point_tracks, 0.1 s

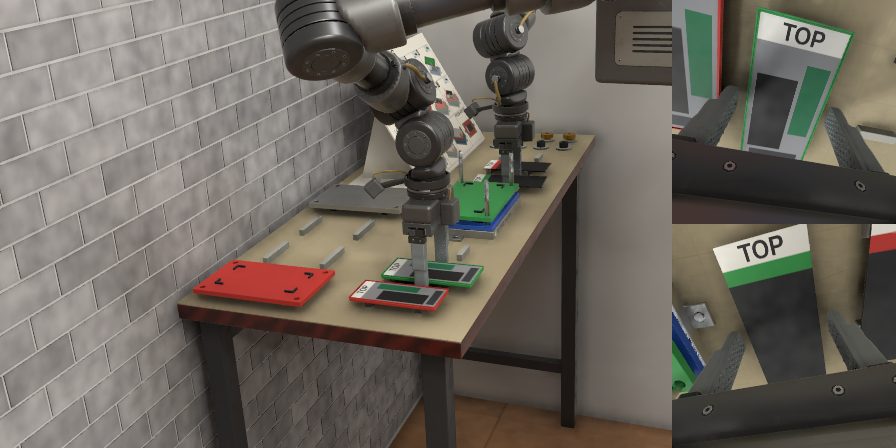R 359 -98 1751, 9 93 34, 36 -35 86, 81. L 151 67 1352, 9 93 35, 43 -35 83, 85. Base. Camera 569, -9 -93 -35
0: (509.8, 117.5, 1.710)
1: (506.2, 182.8, 1.707)
2: (515.5, 167.7, 1.794)
10: (427.0, 193.4, 1.311)
11: (441.7, 252.8, 1.396)
12: (419.4, 279.0, 1.308)
base: (0.000, 0.000, 0.000)

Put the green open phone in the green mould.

0: (510.0, 117.6, 1.709)
1: (507.2, 181.7, 1.714)
2: (515.0, 169.0, 1.787)
10: (427.8, 193.3, 1.311)
11: (440.2, 255.1, 1.389)
12: (421.5, 276.7, 1.315)
